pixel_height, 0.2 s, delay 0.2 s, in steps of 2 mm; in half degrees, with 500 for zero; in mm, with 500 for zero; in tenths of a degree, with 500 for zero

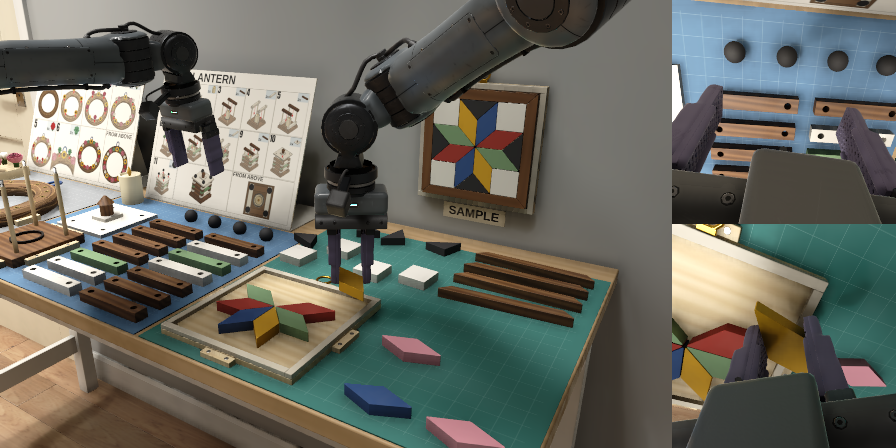R 19 349 738, 0 100 1, 100 0 -1, 32. L -264 280 1077, 10 99 13, 79 0 -62, 94. Base. Camera 1219, 0 35 94, 100 1 0

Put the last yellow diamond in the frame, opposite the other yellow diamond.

R295268429500556501490 L197162470 B500500500
